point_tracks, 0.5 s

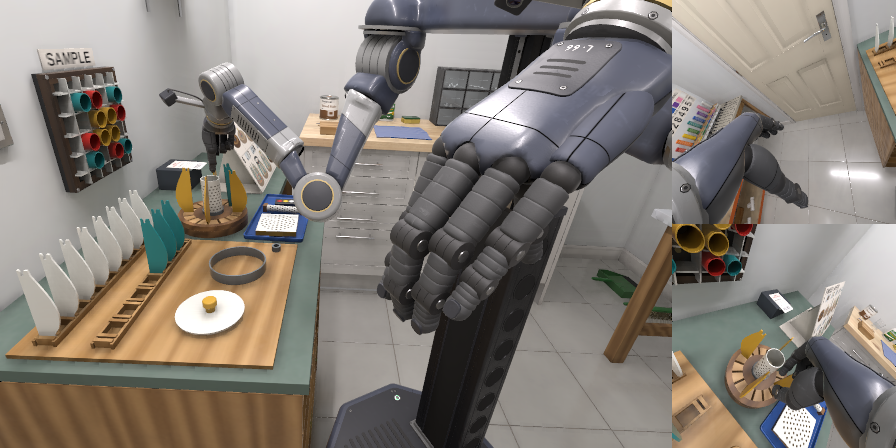R -308 -148 913, -14 88 45, -33 -47 82, 7, tips 15 31 125, 16 62 125, 6 44 74, -10 40 66, -22 39 60. L 88 27 240, -5 89 45, 89 -16 43, 96, tips 15 12 123, 21 -106 124, 4 -106 125, -13 -107 122, -28 -104 102. Base. Camera 485, 5 -89 -44
0: (210.3, 114.2, 0.859)
1: (211.4, 165.1, 0.902)
2: (210.8, 161.6, 0.924)
3: (0.015, 0.031, 0.125)
4: (0.016, 0.062, 0.125)
5: (0.006, 0.044, 0.074)
6: (-0.010, 0.040, 0.066)
7: (-0.022, 0.039, 0.060)
10: (520.3, 65.3, 0.187)
11: (528.7, 247.5, 0.265)
12: (397.4, 285.5, 0.215)
13: (0.015, 0.012, 0.123)
14: (0.021, -0.106, 0.124)
15: (0.004, -0.106, 0.125)
16: (-0.013, -0.107, 0.122)
17: (-0.028, -0.104, 0.102)
base: (0.000, 0.000, 0.000)

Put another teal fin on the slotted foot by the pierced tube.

0: (183.5, 142.0, 0.784)
1: (184.7, 196.2, 0.824)
2: (188.1, 191.9, 0.848)
4: (0.015, 0.062, 0.125)
6: (-0.010, 0.041, 0.066)
7: (-0.021, 0.039, 0.059)
10: (520.6, 65.9, 0.186)
11: (528.9, 248.2, 0.265)
12: (397.5, 286.3, 0.215)
